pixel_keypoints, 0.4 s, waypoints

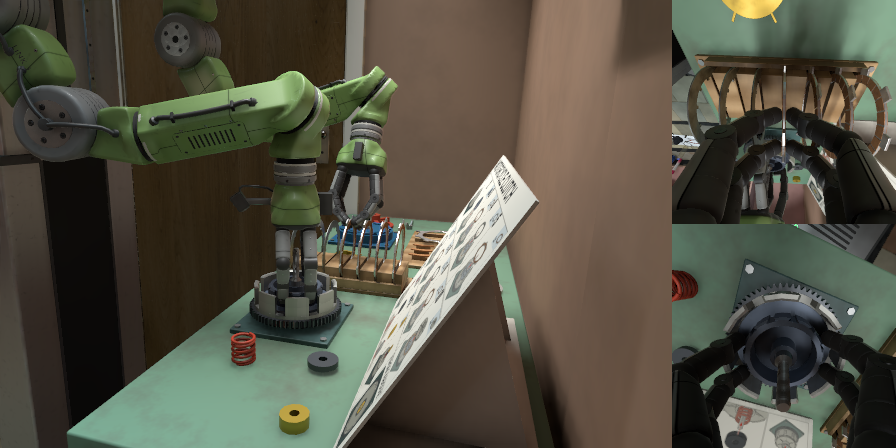R -60 86 704, -1 97 23, -11 -23 97, 72, tips 19 -44 146, 18 43 147, -18 43 147, -18 -44 146. L 31 -7 873, -16 98 -14, 96 12 -26, 1, tips 18 8 147, 18 -9 147, -18 -9 147, -18 9 147. Base. Camera 306, 2 -97 -23

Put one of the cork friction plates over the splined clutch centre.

R459467500460603495458569505t500497500i500504500m500504500r500496500 L526400500519494501511492499t500479488i500530482m500530482r500471483
